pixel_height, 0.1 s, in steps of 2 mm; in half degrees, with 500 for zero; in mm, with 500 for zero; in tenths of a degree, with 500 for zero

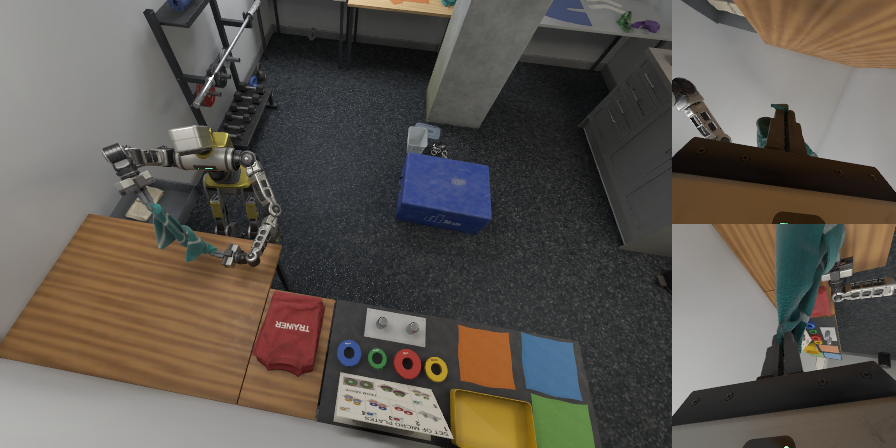R -672 936 586, 37 74 -56, 40 42 81, 4. L -579 1350 573, -98 9 17, -17 0 -99, 3. Base. Camera 2361, 2 87 49, 100 -2 0

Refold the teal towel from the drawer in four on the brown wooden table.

R150205714499500500501 L212253503500500500497 B500500500
